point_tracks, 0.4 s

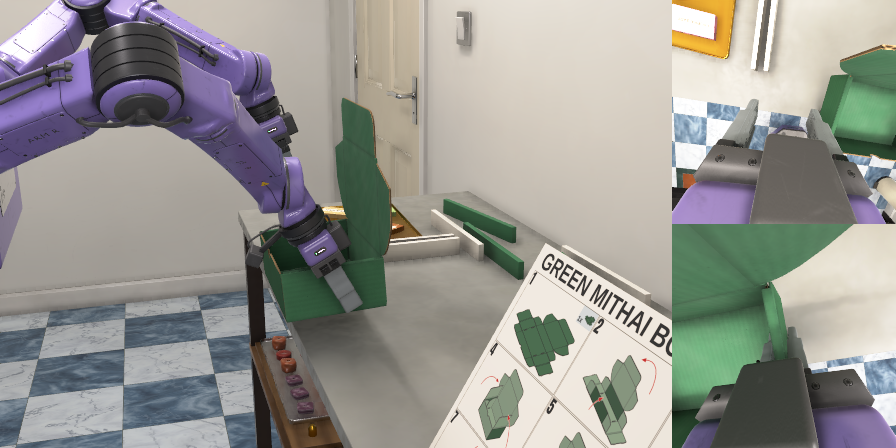R 20 113 1258, 48 81 33, 21 26 -94, 13. L -84 -83 1540, 36 87 34, 22 27 -94, 70. Base. Camera 539, -3 -96 -27
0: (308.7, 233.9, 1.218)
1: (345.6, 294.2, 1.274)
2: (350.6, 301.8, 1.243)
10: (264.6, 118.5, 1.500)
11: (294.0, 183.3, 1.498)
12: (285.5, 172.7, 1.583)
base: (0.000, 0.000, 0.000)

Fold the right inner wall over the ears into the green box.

0: (308.7, 233.2, 1.222)
1: (346.2, 294.3, 1.273)
2: (349.7, 299.8, 1.250)
10: (263.8, 118.6, 1.503)
11: (293.2, 183.3, 1.501)
12: (284.8, 172.8, 1.586)
base: (0.000, 0.000, 0.196)
